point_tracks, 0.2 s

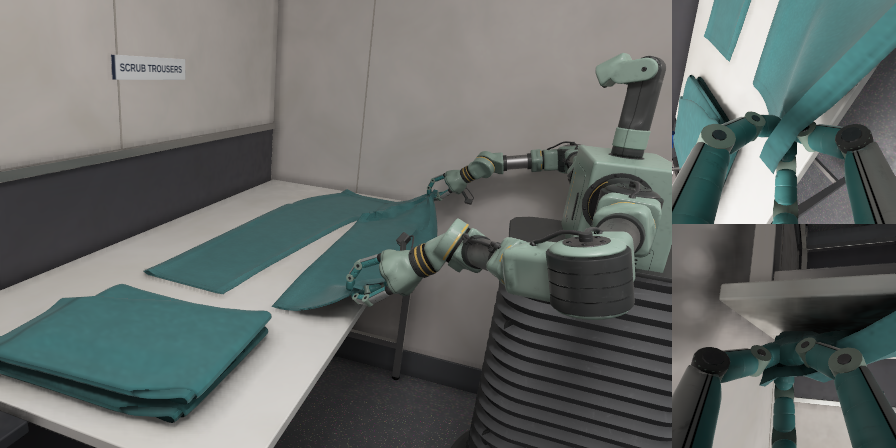R 364 -110 1875, -70 42 58, -69 -19 -69, 0, tips 0 -9 142, 5 -1 140, -9 5 143. L 37 136 988, -76 41 49, 62 25 75, 0, tips 0 9 144, 10 -4 144, -4 0 141. Base. Camera 1299, 8 -95 -31
0: (456.6, 179.2, 1.806)
1: (431.7, 194.8, 1.883)
2: (428.7, 193.6, 1.868)
3: (0.000, -0.009, 0.142)
4: (0.005, -0.001, 0.140)
5: (-0.009, 0.005, 0.143)
10: (403.1, 268.4, 0.929)
11: (356.4, 291.0, 0.996)
12: (350.5, 289.6, 0.981)
13: (0.000, 0.009, 0.144)
14: (0.010, -0.004, 0.144)
15: (-0.004, 0.000, 0.141)
base: (0.000, 0.000, 0.000)

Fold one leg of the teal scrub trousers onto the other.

0: (455.0, 172.9, 1.804)
1: (432.7, 190.1, 1.890)
2: (425.6, 187.1, 1.860)
3: (0.000, 0.013, 0.127)
4: (-0.021, -0.012, 0.117)
5: (0.021, -0.013, 0.115)
10: (399.1, 251.3, 0.923)
11: (357.6, 277.9, 1.001)
12: (342.2, 273.8, 0.963)
13: (0.000, -0.016, 0.126)
14: (-0.025, 0.015, 0.112)
15: (0.023, 0.013, 0.116)
